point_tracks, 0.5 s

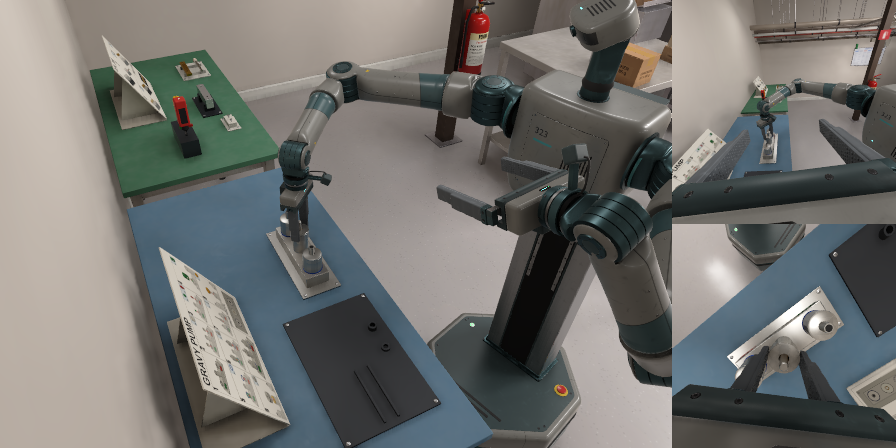R -106 19 1454, 1 76 65, -33 62 -72, 56. L 242 -78 852, -43 -32 85, 88 -38 30, 128. Base. Camera 1076, -1 -76 -65
0: (296.4, 197.0, 1.376)
1: (303.6, 221.5, 1.481)
2: (293.9, 237.6, 1.427)
10: (528.5, 196.8, 0.750)
11: (508.9, 162.9, 0.874)
12: (440.7, 193.4, 0.830)
base: (0.000, 0.000, 0.000)

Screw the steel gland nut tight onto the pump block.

0: (296.0, 197.0, 1.377)
1: (309.5, 229.2, 1.456)
2: (287.2, 229.4, 1.456)
10: (528.2, 196.7, 0.751)
11: (508.7, 162.9, 0.875)
12: (440.5, 193.3, 0.831)
